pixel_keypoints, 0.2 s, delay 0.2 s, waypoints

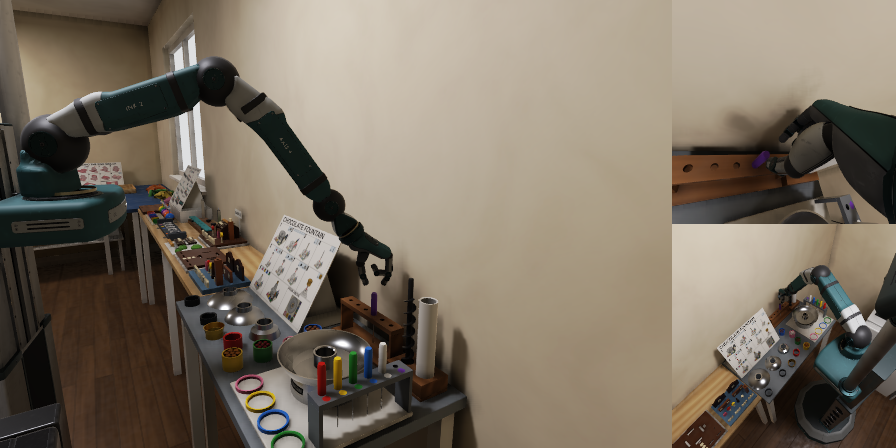R 99 143 1024, 1 93 38, 100 1 -4, 17, tips 15 24 125, 15 69 125, 6 43 74. Base. Camera 564, 0 -98 -22

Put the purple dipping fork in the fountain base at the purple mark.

R539520507528584507546585506t500500500i500500500m500500500 B500500500
